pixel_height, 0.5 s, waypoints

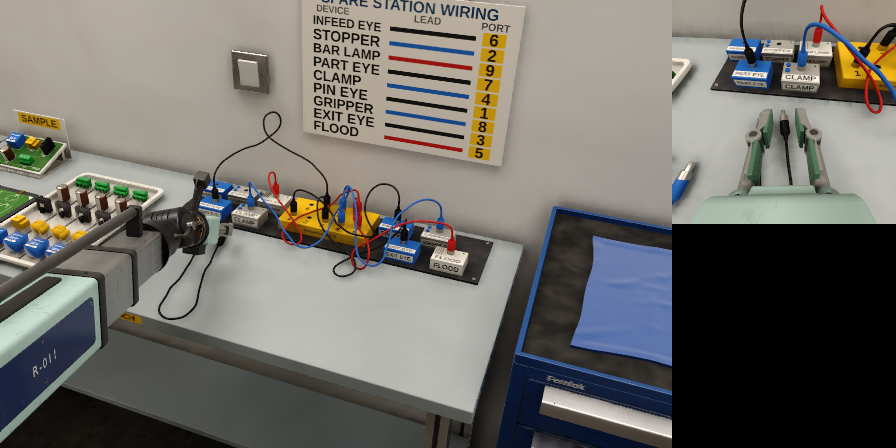R -228 710 1155, 20 50 84, 97 0 -23, 28. Base. Camera 753, 1 52 86, 100 -1 0

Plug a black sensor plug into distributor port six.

R218237018500499500500
